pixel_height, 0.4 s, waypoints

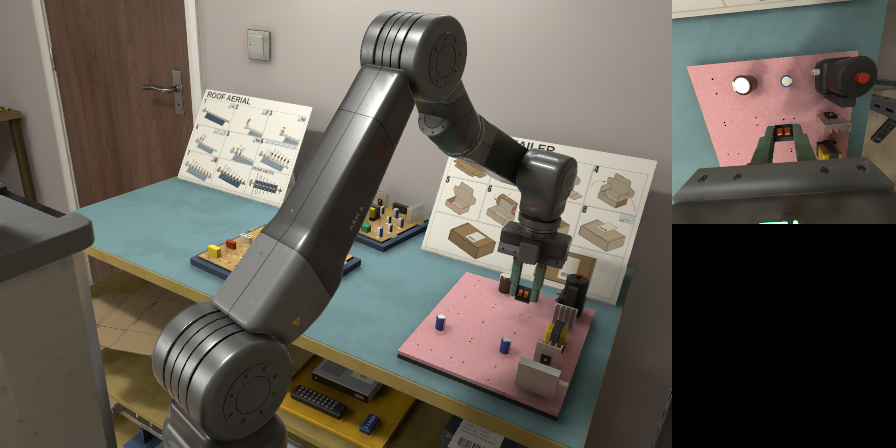R 361 502 852, 0 100 0, 85 0 -53, 25. Base. Camera 568, 1 41 91, 100 -3 0

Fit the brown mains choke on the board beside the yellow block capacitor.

R436266090500502500494 B500500500
